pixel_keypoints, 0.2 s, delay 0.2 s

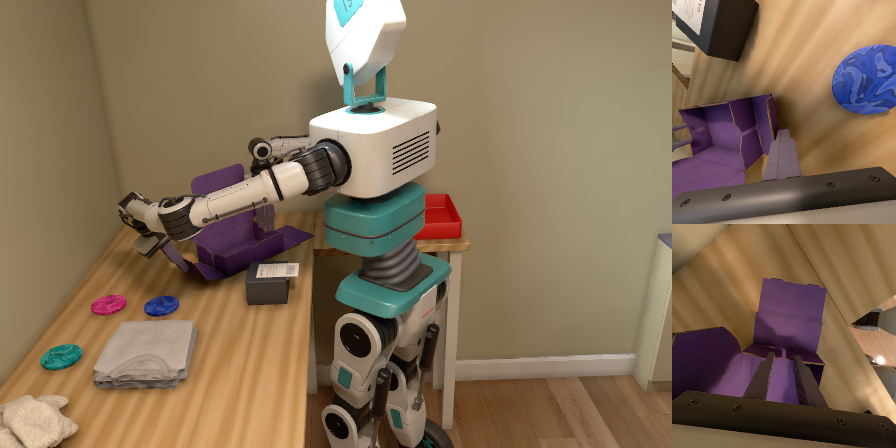R -228 4 1964, 3 91 41, 73 26 -63, 34. L -448 124 1764, 34 66 67, -60 70 -39, 0. Base. Camera 873, -4 -91 -41

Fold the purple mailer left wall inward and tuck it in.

R428456506424503507437511504 L340490512346549497362531510 B500500500
